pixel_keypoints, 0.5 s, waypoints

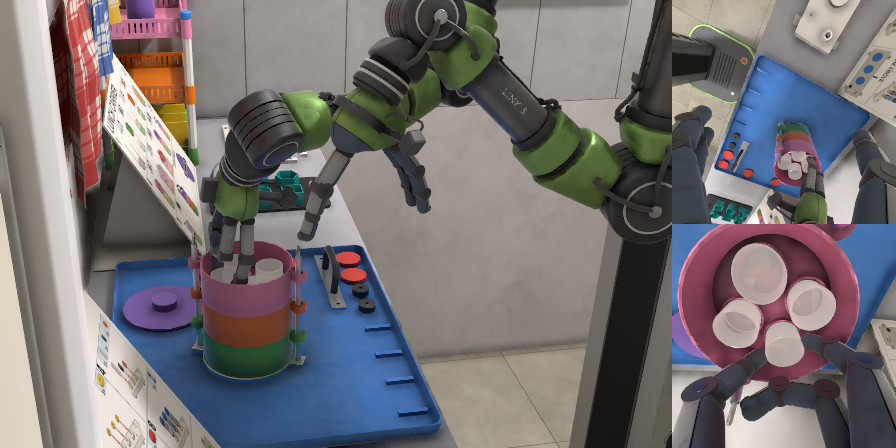R -154 65 1207, -18 93 33, 39 38 -84, 9, tips 0 -25 145, 12 25 148, -12 -22 98. L 34 -11 1034, -2 89 45, -84 23 -49, 126, tips 0 79 143, 12 -78 144, -12 -79 144. Base. Camera 761, 2 -89 -45

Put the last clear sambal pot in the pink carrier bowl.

R400451502384566503391582500t500494500i500505500m500500500 L531340500t500500500i500499500m500500500
